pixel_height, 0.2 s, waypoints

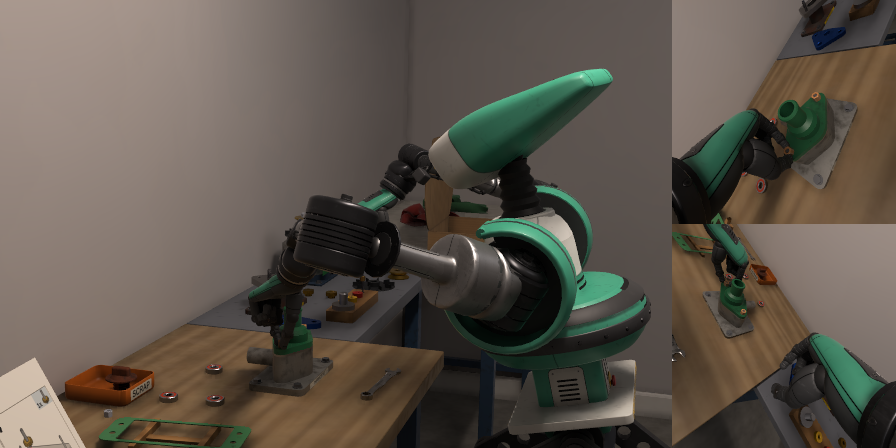R 66 390 1873, 0 100 -2, -98 0 -21, 14, tips 15 26 124, 16 67 125, 7 43 74, -10 40 66, -21 39 60. L -92 487 1604, -1 100 -1, 61 0 -80, 1, tips 12 -35 124, 16 -59 125, 7 -44 66, -10 -40 59, -21 -39 53. Base. Camera 575, 0 17 99, 100 -1 0

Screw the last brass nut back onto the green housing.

R366255185t500499500i500500500r500500500l500500500 L281339088501536500499t501495498i501506498m500500499r500500499l500499499 B500500500
